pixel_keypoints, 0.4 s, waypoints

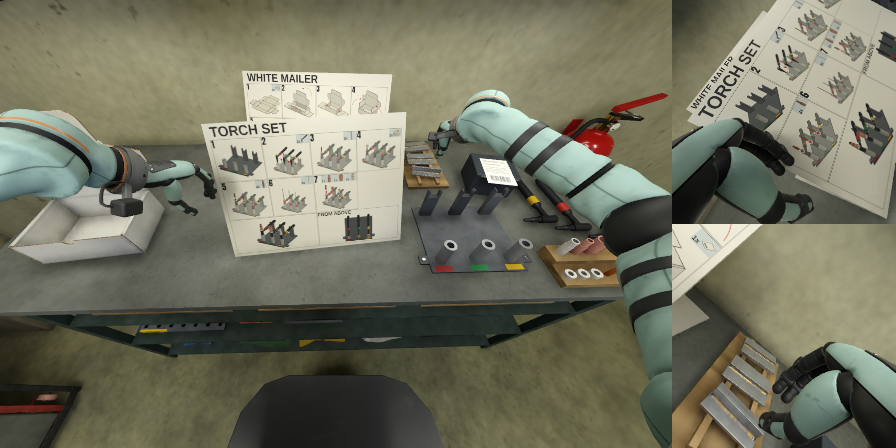R 286 -207 630, 2 47 88, 14 -88 46, 20, tips 13 23 104, 17 56 105, 3 56 105. L -260 -43 433, 3 56 82, -42 76 -50, 32, tips 13 -17 105, 18 -61 106, 3 -61 105. Base. Head 0 43. Camera 487, 0 -63 -78

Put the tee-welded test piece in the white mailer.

R613341555596403547595384549t500499500i500501500m500500500 L323388500356478503374453497t500499500i500500500m500500500 B500500500
